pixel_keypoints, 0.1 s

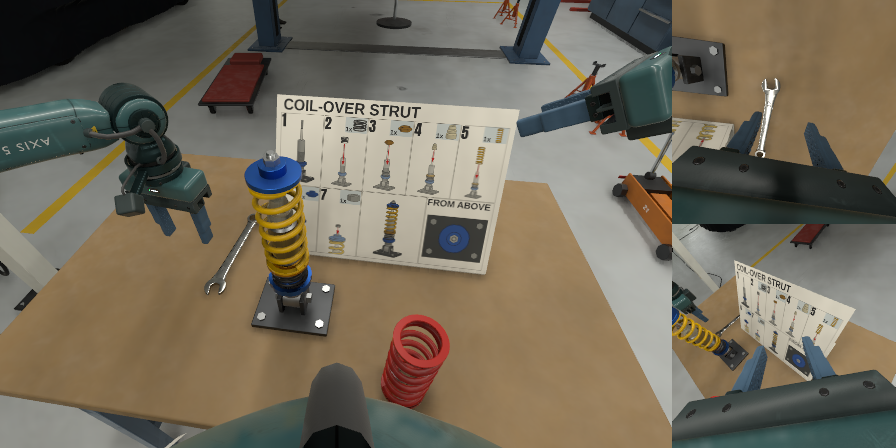R 248 -127 394, -49 3 87, 77 -45 45, 50. L -251 12 552, -1 71 70, -97 -18 17, 60. Base. Head 0 45. Camera 519, 0 -71 -71

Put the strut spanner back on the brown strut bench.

L298409436308497446353511445 B500500500
